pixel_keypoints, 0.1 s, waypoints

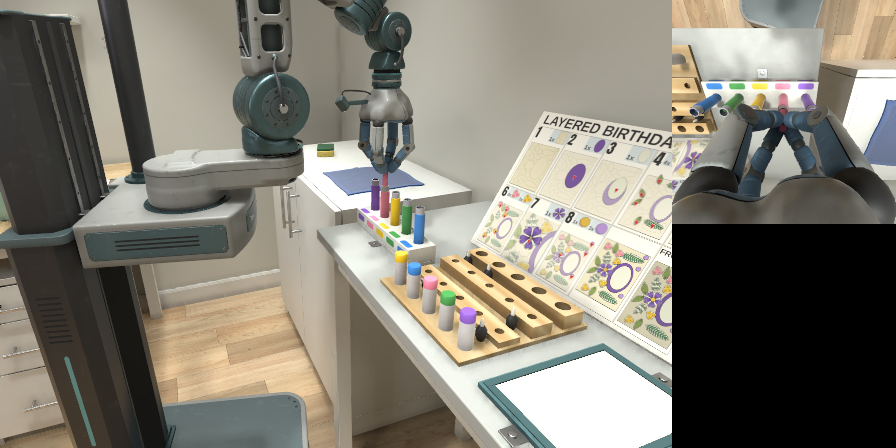R 105 -127 951, 2 92 38, 42 -35 84, 6, tips 0 -14 157, 11 0 157, 0 12 157, -14 0 156. Base. Camera 406, -3 -92 -38

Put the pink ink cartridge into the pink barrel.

R549348513546433515549429510t500511494i483500490m500482490r516500491 B500500500
